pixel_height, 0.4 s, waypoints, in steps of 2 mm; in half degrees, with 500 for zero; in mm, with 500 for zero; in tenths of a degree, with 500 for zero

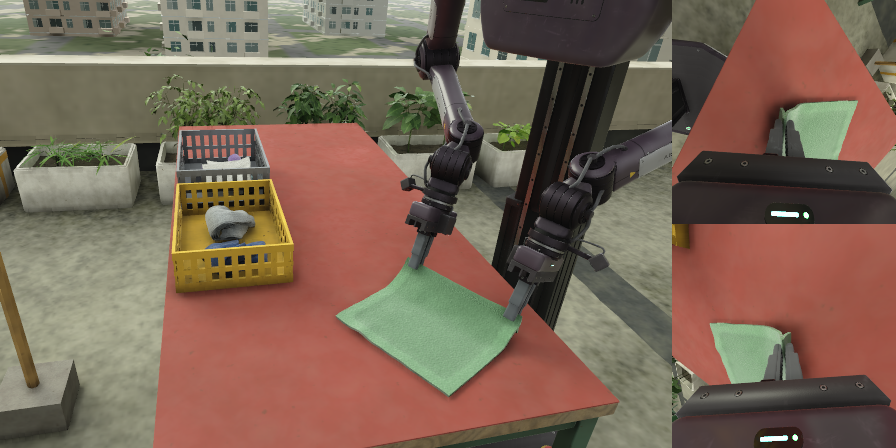R 193 541 876, -26 92 -29, 67 39 64, 4. L 343 540 720, -31 92 -24, -67 -39 -64, 4. Base. Camera 1391, 2 47 88, 100 -5 0

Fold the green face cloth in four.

R417261424499501500518 L512312425499500500521
